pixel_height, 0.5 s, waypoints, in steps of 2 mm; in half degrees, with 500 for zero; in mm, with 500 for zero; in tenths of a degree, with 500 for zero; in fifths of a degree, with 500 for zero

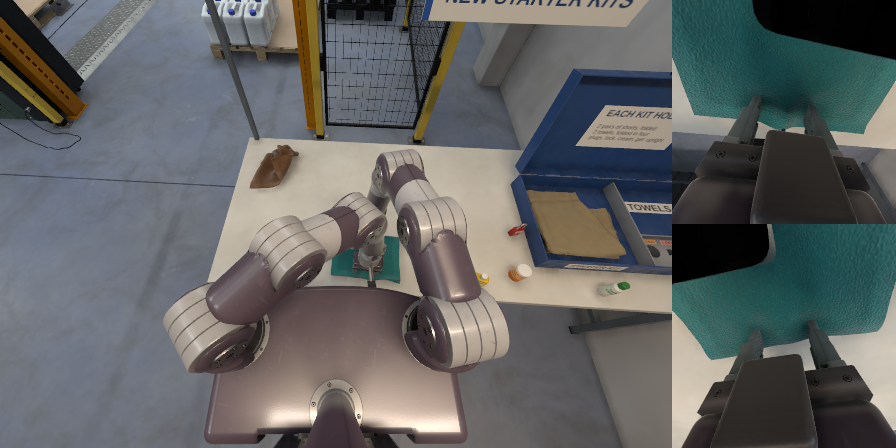R 119 939 434, 0 100 -1, -99 0 13, 64. L 106 938 305, 1 100 1, 99 -1 -14, 63. Base. Head 0 62. Camera 1757, 0 88 47, 100 0 0

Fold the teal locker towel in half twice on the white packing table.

R366239406500500500489 L364270408500500501489 E497500
